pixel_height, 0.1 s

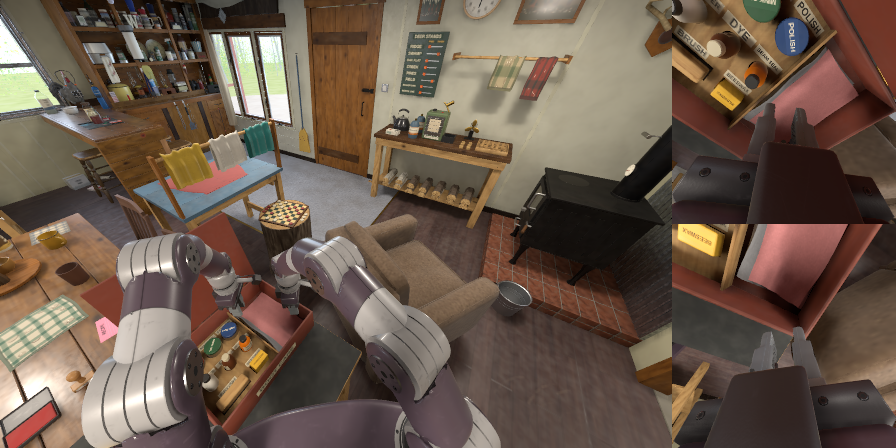R -141 706 413, 0 100 0, -7 0 100, 22. L -330 704 405, 0 100 0, -7 0 100, 22. Base. Camera 894, 0 63 77, 100 0 0

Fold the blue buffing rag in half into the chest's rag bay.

R294306190500494500500 L236310193500494500500 B500500500
